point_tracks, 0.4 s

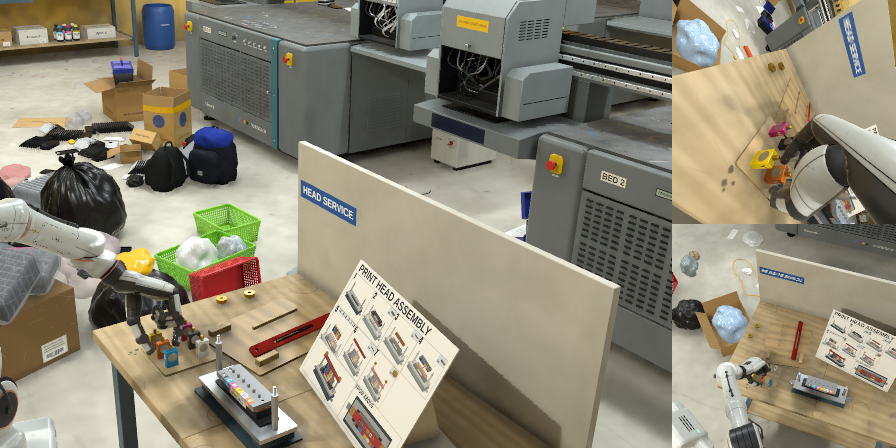R -411 281 1916, 23 97 0, 82 -20 54, 25, tips 21 34 176, 22 99 178, 9 61 106, -14 57 94, -31 56 85. Base. Camera 1055, 3 -92 -39
0: (149.7, 292.3, 1.915)
1: (152.8, 344.1, 1.904)
2: (170.3, 338.9, 1.928)
3: (0.021, 0.034, 0.176)
4: (0.022, 0.099, 0.178)
5: (0.009, 0.061, 0.106)
6: (-0.014, 0.057, 0.094)
7: (-0.031, 0.056, 0.085)
base: (0.000, 0.000, 0.000)

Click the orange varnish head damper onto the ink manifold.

0: (149.5, 293.7, 1.916)
1: (153.4, 345.3, 1.906)
2: (169.4, 340.5, 1.928)
3: (0.021, 0.039, 0.176)
4: (0.021, 0.095, 0.178)
6: (-0.014, 0.058, 0.093)
7: (-0.030, 0.056, 0.085)
